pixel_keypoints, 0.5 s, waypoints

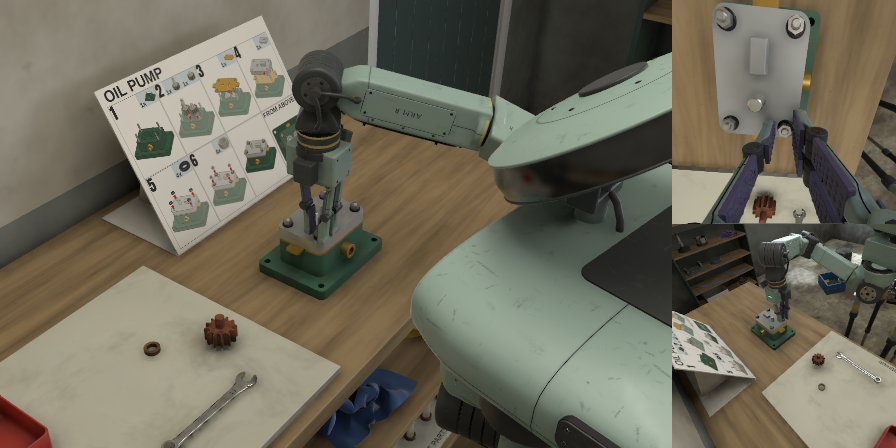R -27 2 1285, -1 82 57, 86 29 -41, 19. Base. Camera 848, 1 -82 -57

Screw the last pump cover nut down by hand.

R482402499471507486492495512 B500500500
